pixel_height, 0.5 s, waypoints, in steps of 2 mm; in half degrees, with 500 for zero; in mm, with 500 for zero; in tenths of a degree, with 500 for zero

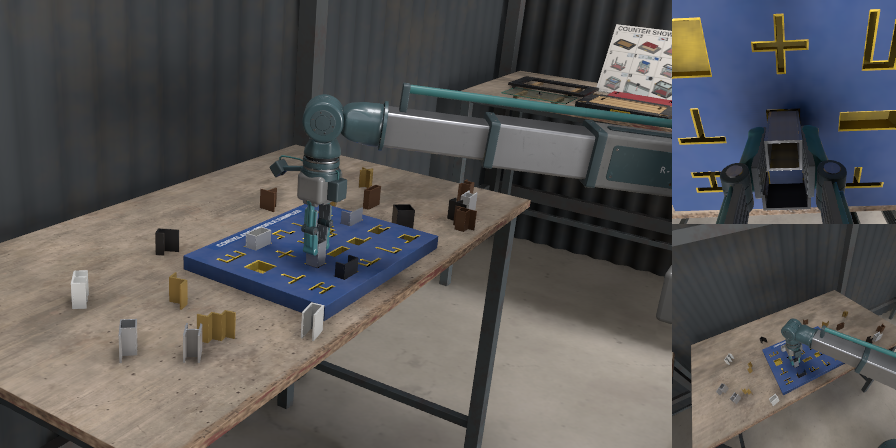R 0 547 1333, 0 100 0, 55 0 84, 24. Base. Camera 1465, 2 36 93, 100 -6 0

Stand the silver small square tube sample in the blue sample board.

R315252450500500500476
